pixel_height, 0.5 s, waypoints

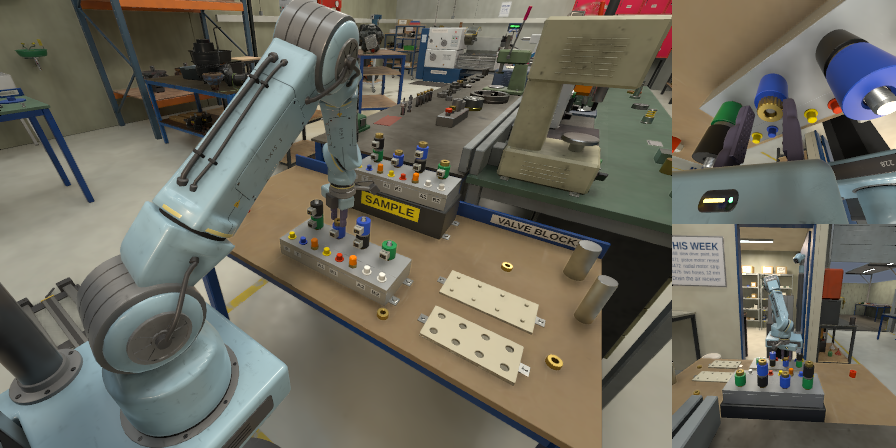R 17 456 707, 0 100 0, 55 0 -84, 35. Base. Camera 572, 0 55 84, 100 0 0

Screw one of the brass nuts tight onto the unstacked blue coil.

R342220115500485500465 B500500500
